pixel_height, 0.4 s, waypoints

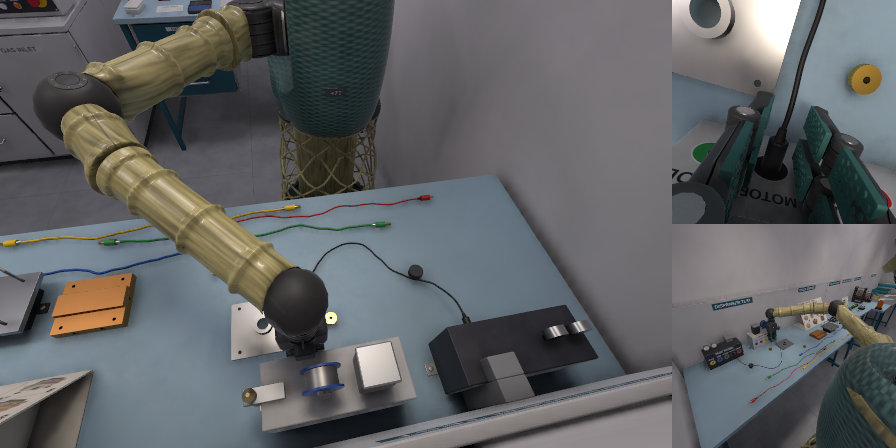R -42 627 151, 0 100 1, 98 0 19, 28. Base. Camera 692, 3 82 57, 100 -3 0

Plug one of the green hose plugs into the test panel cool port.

R315286129472478498522 B500500500
